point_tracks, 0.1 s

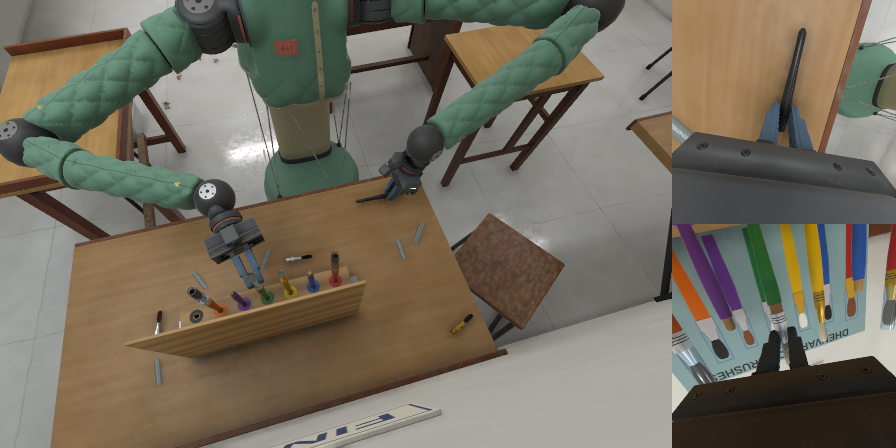R -167 114 649, 49 82 -30, 87 -45 20, 12. L 158 -89 934, -26 49 83, -22 -87 44, 14. Base. Camera 807, 0 -45 -89
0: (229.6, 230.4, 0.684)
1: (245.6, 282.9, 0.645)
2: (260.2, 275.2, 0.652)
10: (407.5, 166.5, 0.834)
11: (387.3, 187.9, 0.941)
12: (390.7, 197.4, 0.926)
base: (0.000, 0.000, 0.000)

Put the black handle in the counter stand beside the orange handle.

0: (230.2, 231.4, 0.688)
1: (248.9, 282.1, 0.651)
2: (257.9, 277.4, 0.655)
10: (407.5, 166.6, 0.834)
11: (387.9, 189.8, 0.938)
12: (390.0, 195.5, 0.929)
